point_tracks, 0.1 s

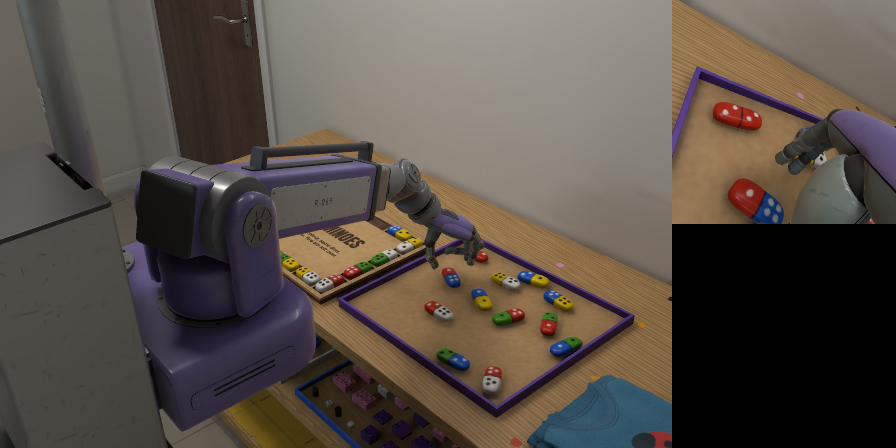R 232 72 1527, 6 87 49, 98 -14 13, 55, tips 15 12 122, 23 83 123, 6 82 122, -9 31 78, -19 32 70. Base. Camera 883, -6 -87 -49
0: (452.2, 206.1, 1.468)
1: (433.0, 261.7, 1.522)
2: (469.2, 256.1, 1.532)
3: (0.015, 0.012, 0.122)
4: (0.023, 0.083, 0.123)
5: (0.006, 0.082, 0.122)
6: (-0.009, 0.031, 0.078)
7: (-0.019, 0.032, 0.070)
base: (0.000, 0.000, 0.000)

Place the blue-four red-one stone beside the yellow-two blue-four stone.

0: (452.2, 211.3, 1.472)
1: (435.1, 266.2, 1.527)
2: (467.1, 261.4, 1.536)
3: (0.015, 0.018, 0.122)
4: (0.023, 0.079, 0.123)
5: (0.006, 0.076, 0.123)
6: (-0.009, 0.031, 0.077)
7: (-0.018, 0.033, 0.070)
